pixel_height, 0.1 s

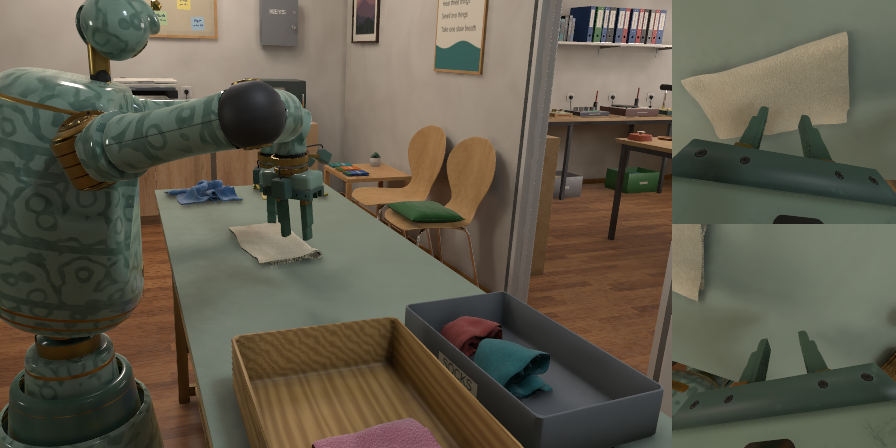R -69 337 1114, 8 100 5, 84 -4 -54, 40. L -141 379 1397, 0 99 11, -5 11 -99, 43. Base. Camera 469, 1 28 96, 100 -2 0

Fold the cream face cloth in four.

R299231136503516500500 L278216087500485499500 B500500500
